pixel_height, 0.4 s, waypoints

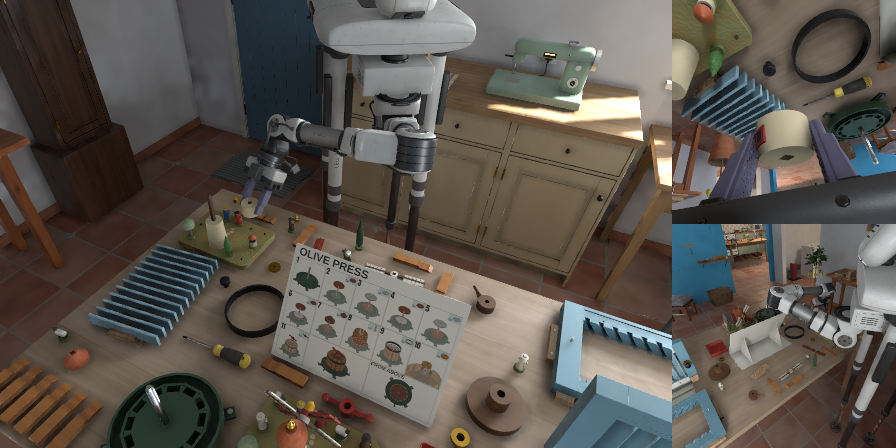R -213 720 926, -39 82 -42, 74 0 -68, 49. Base. Camera 972, 1 64 77, 100 -2 0

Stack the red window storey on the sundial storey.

R208182253500558501495 B500500500
